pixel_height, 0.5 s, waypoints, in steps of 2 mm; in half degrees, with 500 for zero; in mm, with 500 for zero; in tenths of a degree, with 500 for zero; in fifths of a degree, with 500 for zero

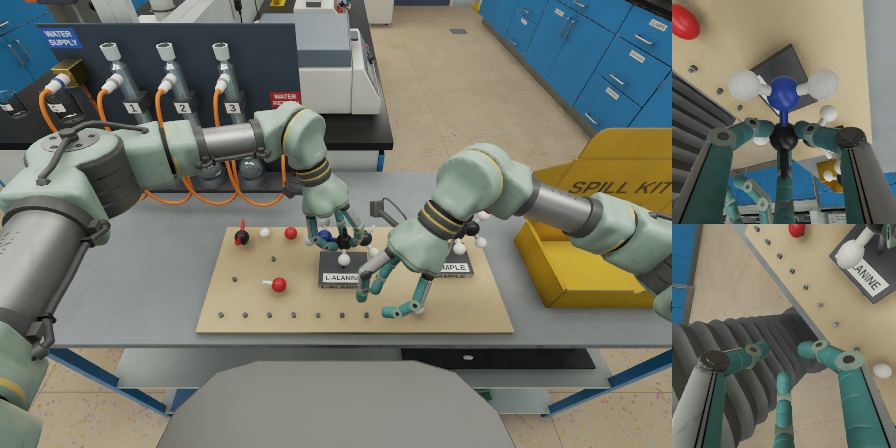R 66 466 254, -50 81 -30, 82 56 15, 38, tips 0 -27 147, 23 13 147, -23 14 147. L 14 499 401, 32 93 -18, 5 18 98, 27, tips 0 21 145, 18 -10 145, -20 -11 145. Base. Head 0 48. Camera 1386, 0 75 66, 100 0 0

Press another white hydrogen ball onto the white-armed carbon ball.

R399301437553413473501t500500500i500500500m500500500 L341240443500500500486t500470481i462520467m540521466 B500500500
